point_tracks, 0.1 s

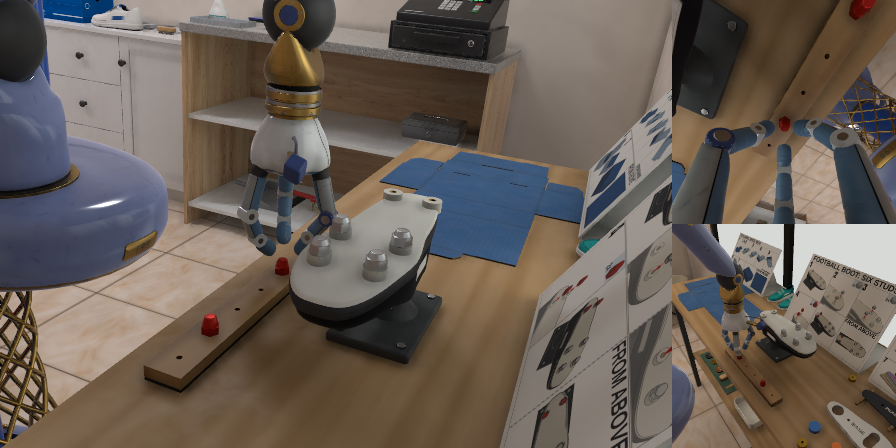R -60 19 720, -9 92 38, -91 -23 34, 26, tips 0 -21 146, 18 10 146, -18 11 146. Base. Camera 356, 8 -92 -38
0: (290.2, 138.7, 0.675)
1: (301.5, 243.6, 0.712)
2: (266.6, 234.3, 0.728)
3: (0.000, -0.021, 0.146)
4: (0.018, 0.010, 0.146)
5: (-0.018, 0.011, 0.146)
base: (0.000, 0.000, 0.000)

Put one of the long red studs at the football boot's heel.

0: (288.7, 152.0, 0.681)
1: (300.1, 255.3, 0.719)
2: (265.1, 245.6, 0.735)
4: (0.018, 0.009, 0.146)
5: (-0.018, 0.011, 0.147)
